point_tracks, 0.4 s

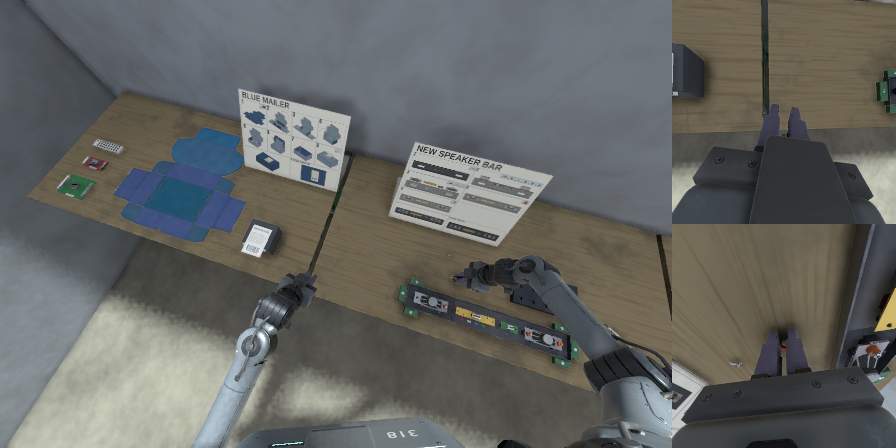R 468 209 918, -23 29 93, -32 88 -36, 13. L -83 170 763, 27 -16 95, 88 44 -18, 16. Base. Head -4 68. Camera 944, 0 -38 -93
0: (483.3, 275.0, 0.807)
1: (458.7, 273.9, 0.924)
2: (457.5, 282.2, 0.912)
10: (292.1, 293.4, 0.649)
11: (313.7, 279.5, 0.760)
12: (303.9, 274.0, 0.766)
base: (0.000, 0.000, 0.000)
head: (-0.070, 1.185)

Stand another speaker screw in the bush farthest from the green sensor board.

0: (491.2, 272.3, 0.765)
1: (464.1, 272.2, 0.881)
2: (463.3, 279.7, 0.871)
10: (292.0, 293.3, 0.649)
11: (313.7, 279.5, 0.760)
12: (303.9, 274.0, 0.766)
